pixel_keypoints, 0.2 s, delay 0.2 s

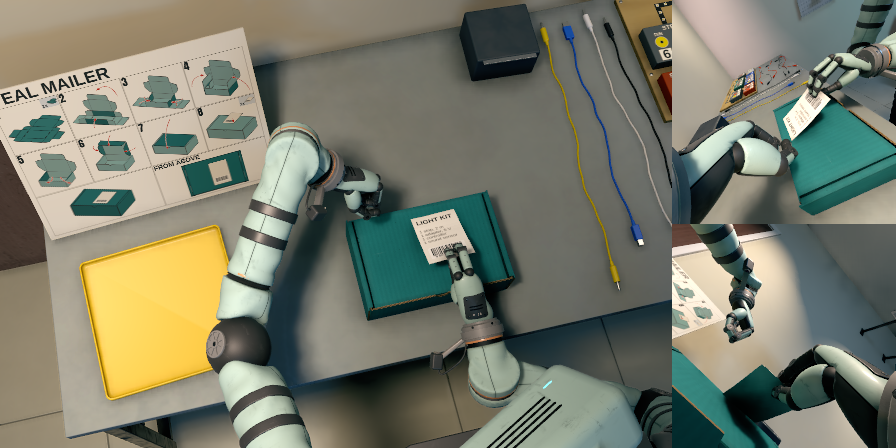R 185 51 1281, -20 -68 71, -10 -71 -70, 0, tips 13 38 103, 17 46 104, 3 48 104. L 46 -17 1297, 7 61 79, -92 34 -18, 0, tips 29 -55 86, 17 -35 54, 5 -34 54. Base. Camera 2143, 0 -35 -94

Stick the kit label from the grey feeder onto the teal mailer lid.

R637633503613555503613543503t502509497i500492496m500497499 L523409500t500499500i500500500m500501500 B500500500
